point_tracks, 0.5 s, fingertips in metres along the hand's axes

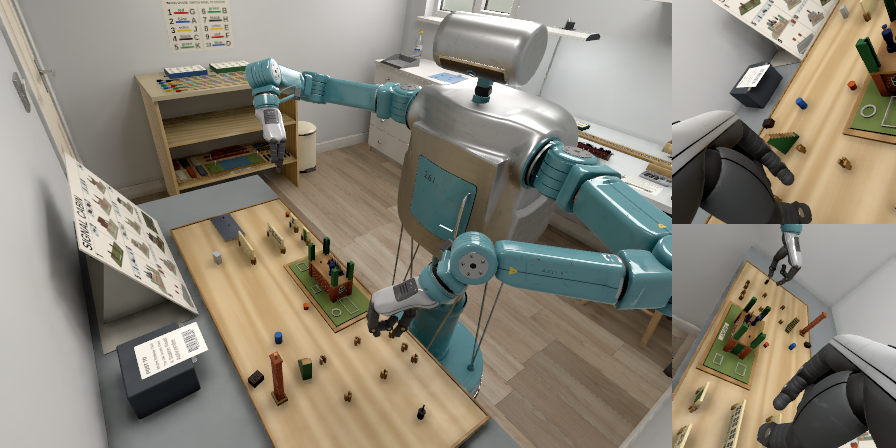R -150 -155 958, -4 81 59, 23 58 -78, 7, tips 16 31 125, 16 63 125, 6 44 74. L 95 198 689, -6 80 59, 100 0 9, 11, tips 15 -28 125, 15 -65 126, 6 -43 74. Base. Camera 680, 4 -81 -59
0: (274.6, 117.7, 0.887)
1: (276.5, 160.7, 0.968)
2: (277.7, 165.5, 0.947)
3 thumb: (0.016, 0.031, 0.125)
4 index: (0.016, 0.063, 0.125)
5 middle: (0.006, 0.044, 0.074)
10: (395.8, 284.3, 0.618)
11: (394.2, 329.5, 0.690)
12: (377.6, 329.9, 0.688)
13 thumb: (0.015, -0.028, 0.125)
14 index: (0.015, -0.065, 0.126)
15 middle: (0.006, -0.043, 0.074)
base: (0.000, 0.000, 0.000)

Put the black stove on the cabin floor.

0: (274.5, 117.8, 0.887)
1: (276.5, 160.8, 0.968)
2: (277.6, 165.5, 0.947)
3 thumb: (0.015, 0.031, 0.124)
4 index: (0.016, 0.064, 0.125)
10: (428.9, 329.9, 0.568)
11: (422.7, 371.0, 0.644)
12: (407.6, 377.7, 0.633)
